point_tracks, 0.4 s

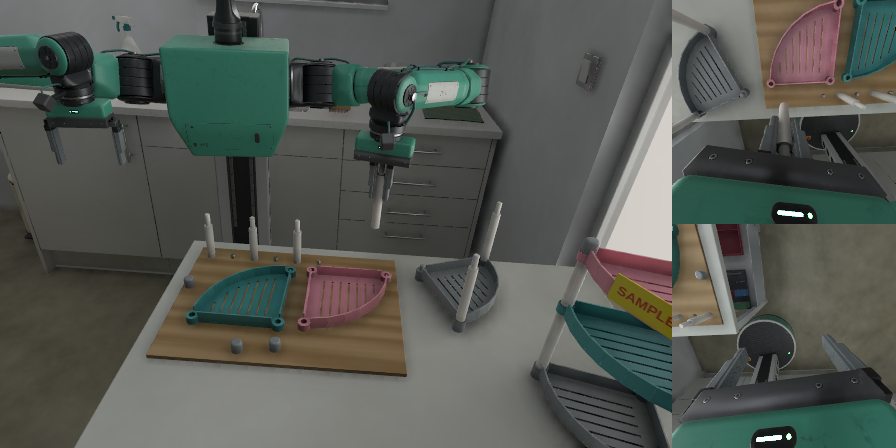R -513 -139 947, -5 85 52, -100 0 -10, 110. L 89 -65 932, -6 86 50, -96 -19 20, 17. Base. Camera 631, 5 -86 -52
0: (76.4, 100.1, 0.884)
1: (122.7, 157.4, 0.953)
2: (57.7, 156.5, 0.940)
10: (384.9, 136.1, 0.872)
11: (369.4, 190.2, 0.936)
12: (386.9, 193.3, 0.928)
base: (0.000, 0.000, 0.000)

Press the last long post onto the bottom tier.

0: (76.3, 100.1, 0.884)
1: (122.6, 157.4, 0.953)
2: (57.6, 156.5, 0.940)
10: (427.5, 158.1, 0.885)
11: (413.4, 210.4, 0.948)
12: (422.8, 212.6, 0.943)
